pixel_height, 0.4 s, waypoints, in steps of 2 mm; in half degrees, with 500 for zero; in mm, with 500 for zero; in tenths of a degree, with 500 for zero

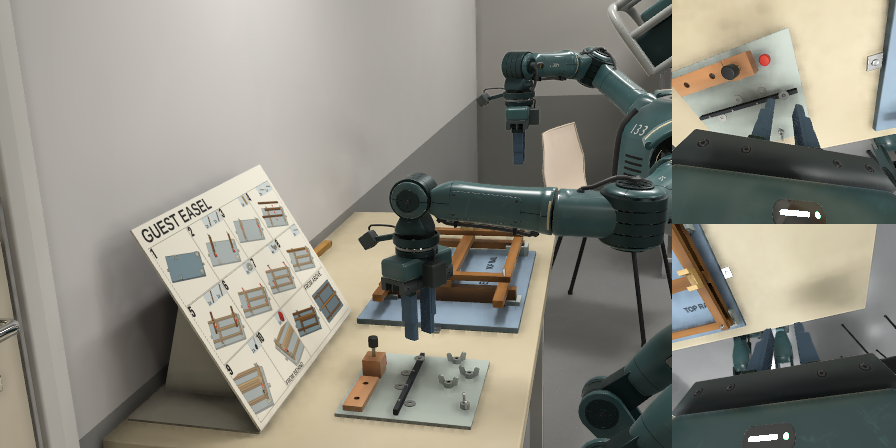R 401 349 1816, 0 100 1, 31 -1 95, 30. L 101 477 1146, 0 100 0, 74 0 67, 26. Base. Camera 1323, -2 26 97, 100 6 0

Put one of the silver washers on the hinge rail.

L421354402500500501500 B500500500
